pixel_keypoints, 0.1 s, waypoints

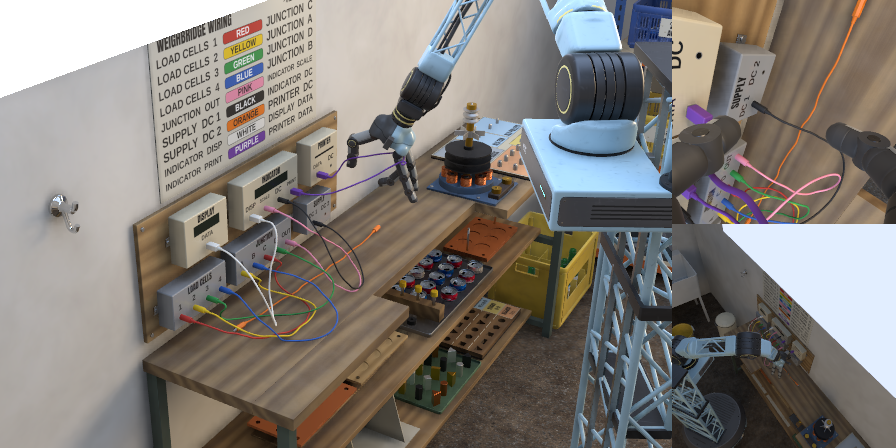R 82 -134 2488, -44 67 59, 86 51 5, 67, tips 0 -46 172, 30 124 157, 0 44 174, -30 131 150. Base. Camera 2041, 1 -89 -45

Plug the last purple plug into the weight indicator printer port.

R553365498517404498544428498t500500500i500500500m500500500r500504493 B500500500
